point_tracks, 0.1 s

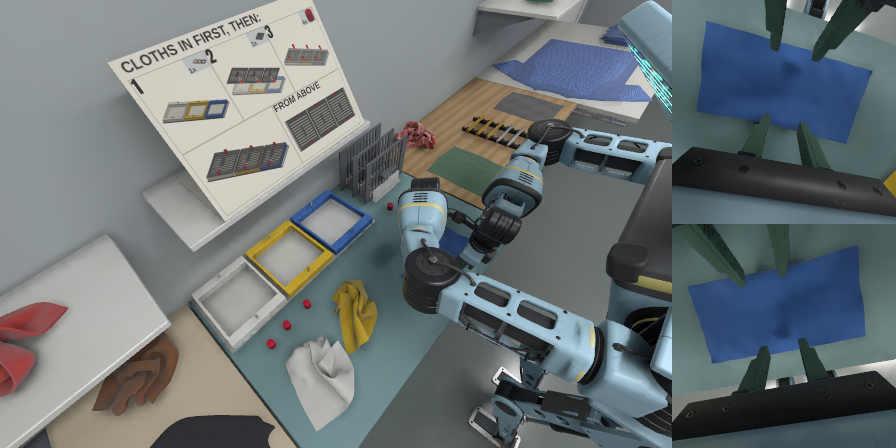R 368 112 879, -7 52 85, 67 -61 43, 40. L 289 66 924, 25 74 62, -67 59 -44, 38. Base. Camera 821, -9 -64 -76
0: (480.0, 242.2, 0.776)
1: (455.2, 268.2, 0.866)
2: (465.3, 254.6, 0.891)
10: (426.4, 214.9, 0.850)
11: (423.4, 250.4, 0.911)
12: (433.5, 238.6, 0.937)
base: (0.000, 0.000, 0.000)

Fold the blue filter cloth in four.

0: (478.3, 243.2, 0.780)
1: (453.7, 268.7, 0.870)
2: (464.2, 255.4, 0.895)
10: (427.2, 215.9, 0.854)
11: (423.9, 251.2, 0.916)
12: (434.4, 239.7, 0.941)
